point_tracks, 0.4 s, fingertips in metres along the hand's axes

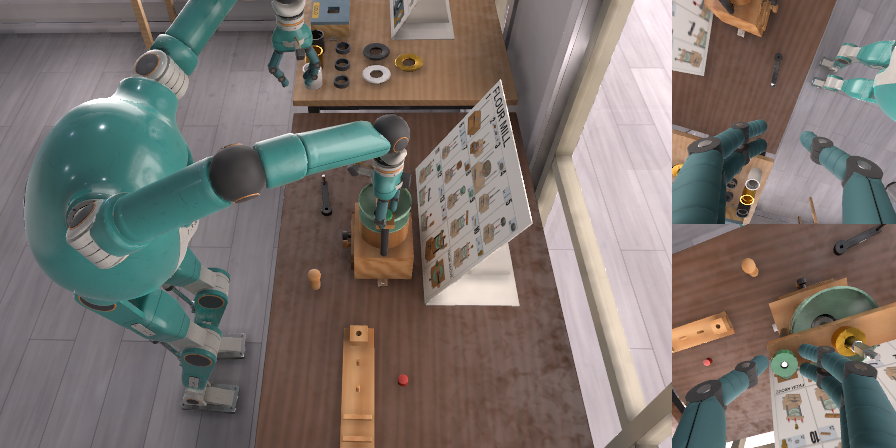R 106 -23 1259, 3 61 79, 29 -77 58, 33, tips 0 -26 145, 12 24 147, -12 25 147. L -95 -343 1383, 3 62 79, -97 22 -14, 36, tips 0 26 145, 12 -26 147, -12 -26 146. Base. Camera 1221, -3 -62 -79
0: (386.6, 174.9, 1.164)
1: (381.3, 221.9, 1.244)
2: (387.2, 203.3, 1.275)
3 thumb: (0.000, -0.026, 0.145)
4 index: (0.012, 0.024, 0.147)
5 middle: (-0.012, 0.025, 0.147)
10: (290.6, 33.5, 1.288)
11: (283.5, 79.9, 1.379)
12: (306.4, 75.6, 1.387)
13 thumb: (0.000, 0.026, 0.145)
14 index: (0.012, -0.026, 0.147)
15 middle: (-0.012, -0.026, 0.146)
base: (0.000, 0.000, 0.000)

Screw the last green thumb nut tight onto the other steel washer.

0: (387.8, 174.4, 1.164)
1: (393.4, 219.9, 1.246)
2: (377.8, 204.6, 1.273)
5 middle: (-0.012, 0.024, 0.147)
10: (290.7, 33.7, 1.288)
11: (283.5, 80.1, 1.379)
12: (306.5, 75.8, 1.386)
14 index: (0.012, -0.027, 0.147)
base: (0.000, 0.000, -0.001)
